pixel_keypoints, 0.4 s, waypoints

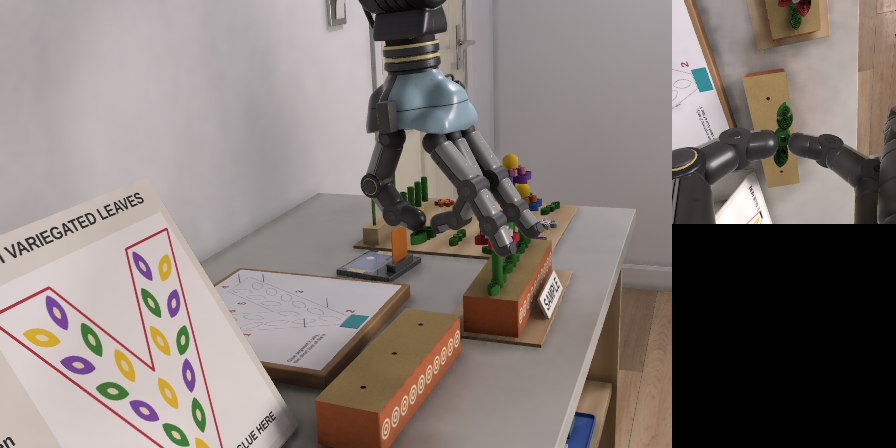R 105 4 885, 13 96 26, 78 6 -62, 8, tips 0 -18 158, 30 108 170, 0 14 160, -30 105 171. Camera 442, -7 -95 -29

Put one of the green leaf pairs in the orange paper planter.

R585469525587618520603619529t500502499i500506495m500497499r500500500
